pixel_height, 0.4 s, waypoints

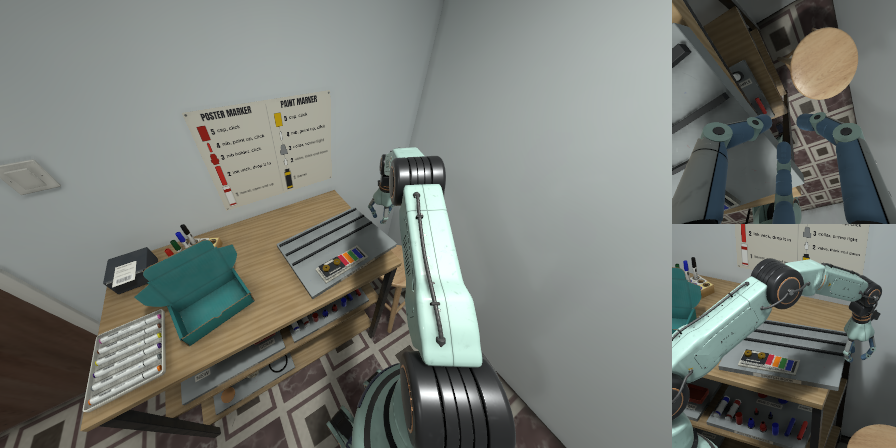R 197 666 717, 0 100 -1, 91 0 -42, 34, tips 0 -25 146, 22 13 147, -22 12 147. Base. Camera 713, 0 70 71, 100 0 0

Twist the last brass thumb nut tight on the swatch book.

R378220025500500500501t500500500i500500500m500500500
